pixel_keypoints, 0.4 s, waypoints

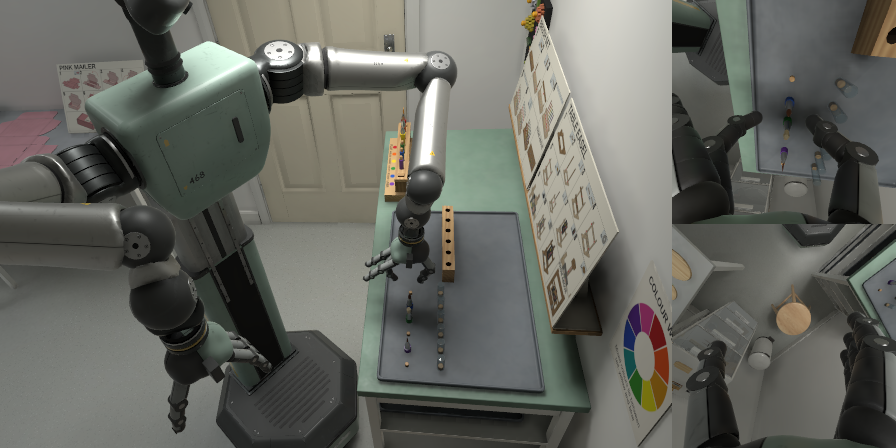R -180 252 762, 12 70 70, 71 -55 43, 126, tips 0 -75 145, 23 74 147, 0 74 147, -23 74 147. L 182 135 1262, 5 69 72, 99 7 -14, 47, tips 0 33 145, 23 -102 129, 0 -32 147, -23 -102 129. Base. Camera 1114, -12 -70 -70

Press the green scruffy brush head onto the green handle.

R358682500 L573569477585616477556612479t500500500i500500499m500499500r500500501 B500500500
